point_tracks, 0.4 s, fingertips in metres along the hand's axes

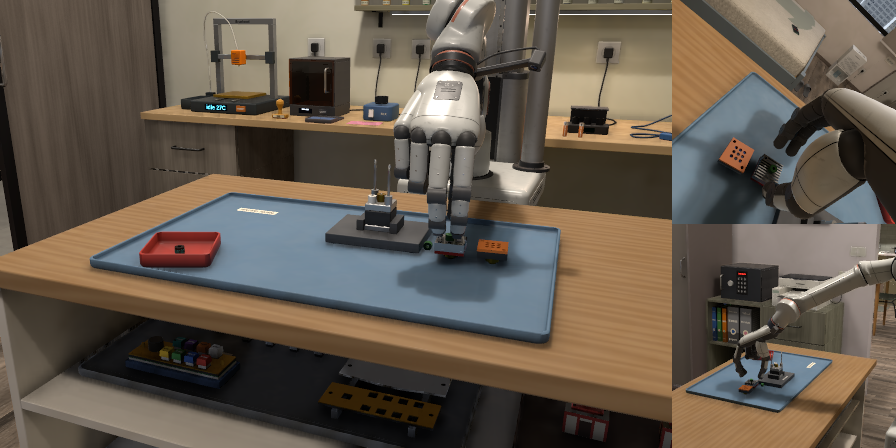R 158 -12 840, -1 96 29, -30 27 -92, 50, tips 21 31 177, 34 102 178, 9 102 178, -14 57 93, -31 55 84. Base. Camera 312, 1 -95 -30
0: (457.2, 126.0, 0.806)
1: (454.1, 208.0, 0.872)
2: (447.6, 221.2, 0.808)
3 thumb: (0.021, 0.031, 0.177)
4 index: (0.034, 0.102, 0.178)
5 middle: (0.009, 0.102, 0.178)
6 ring: (-0.014, 0.057, 0.093)
7 little: (-0.031, 0.055, 0.084)
base: (0.000, 0.000, 0.000)

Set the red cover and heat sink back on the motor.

0: (456.9, 133.7, 0.809)
1: (454.0, 214.6, 0.877)
2: (447.3, 229.0, 0.810)
3 thumb: (0.022, 0.029, 0.177)
4 index: (0.034, 0.103, 0.178)
5 middle: (0.009, 0.104, 0.178)
6 ring: (-0.014, 0.057, 0.094)
7 little: (-0.030, 0.055, 0.085)
